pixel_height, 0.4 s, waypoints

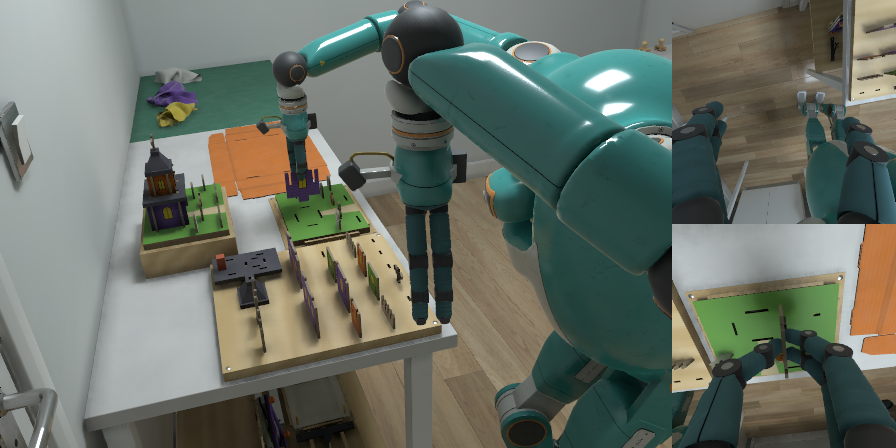R -121 539 1243, -1 100 4, -18 -4 98, 0, tips 0 -8 145, 12 7 147, -12 8 146. L 68 359 548, 0 100 0, 1 0 100, 126, tips 0 75 145, 12 -74 147, -12 -74 147. Base. Camera 631, -4 48 88, 100 7 0

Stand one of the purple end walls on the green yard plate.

R300174084500495500500t500518491i500485493m500487494 L422266272 B500500500
